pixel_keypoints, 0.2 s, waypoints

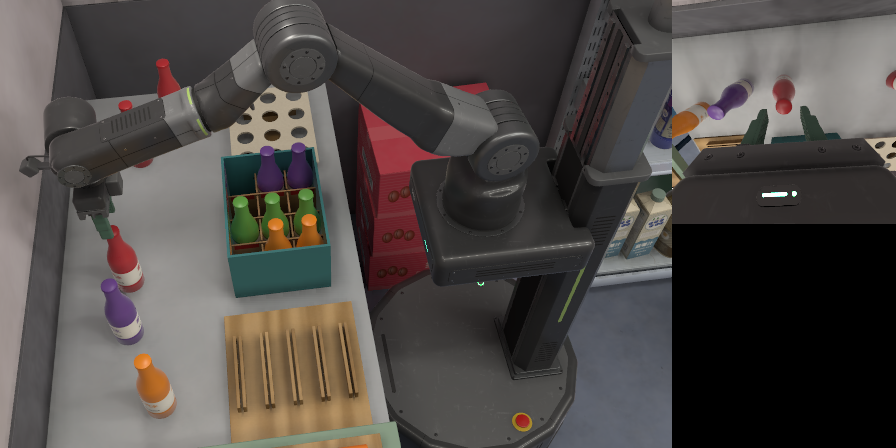R -396 -7 1325, 1 61 80, -14 -79 60, 46. Base. Camera 1238, 0 -61 -79

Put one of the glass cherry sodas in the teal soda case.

R255427504272518504274473504 B499500500
